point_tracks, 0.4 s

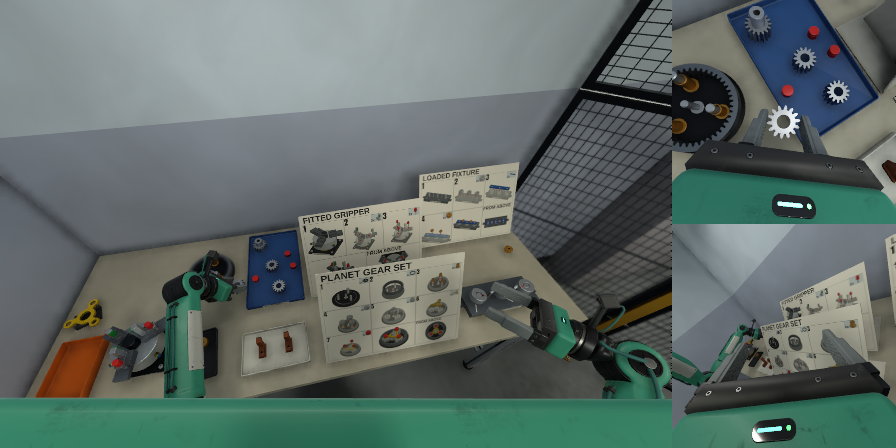R 342 162 530, -79 -39 48, 58 -23 78, 110. L -333 202 831, 26 17 95, 88 35 -31, 46. Base. Camera 833, 0 -67 -75
0: (564.1, 332.7, 0.473)
1: (492.3, 314.7, 0.480)
2: (497.3, 286.0, 0.581)
10: (208.6, 285.6, 0.717)
11: (243.0, 287.5, 0.821)
12: (228.0, 279.0, 0.842)
base: (0.000, 0.000, 0.000)

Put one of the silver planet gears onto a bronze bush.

0: (563.7, 332.6, 0.473)
1: (491.9, 314.6, 0.480)
2: (497.0, 285.9, 0.581)
10: (175.9, 281.5, 0.707)
11: (212.3, 280.9, 0.818)
12: (198.1, 275.9, 0.830)
